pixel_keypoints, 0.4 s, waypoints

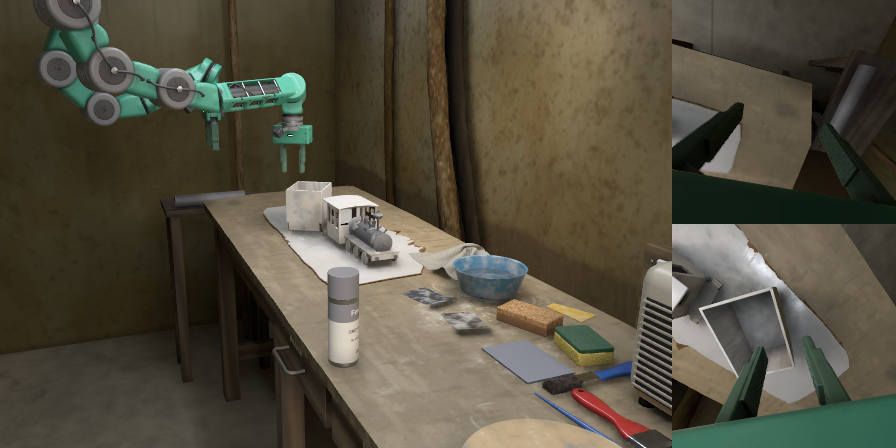R -130 -158 1838, 0 97 26, -98 -6 21, 45. L -428 -275 2110, 0 97 26, -36 -24 90, 104. Base. Camera 502, 0 -97 -26

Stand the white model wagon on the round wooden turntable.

R456368502467428502446426502 L375328500
